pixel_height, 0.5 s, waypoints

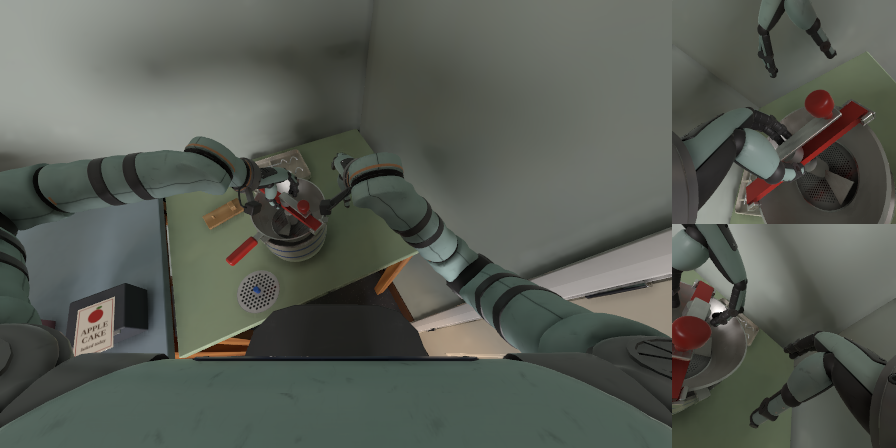R 13 405 334, -6 98 20, -26 -20 95, 81, tips 13 -10 103, 18 89 104, 3 90 105. L -121 438 317, 7 100 -3, -60 2 -80, 35, tips 12 -16 104, 20 -63 105, 5 -64 105. Base. Camera 640, 0 87 49, 100 0 0

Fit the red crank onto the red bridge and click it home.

R340183234t500500500 L280196224500500500502t500501500i500500500m500500500 B500500501
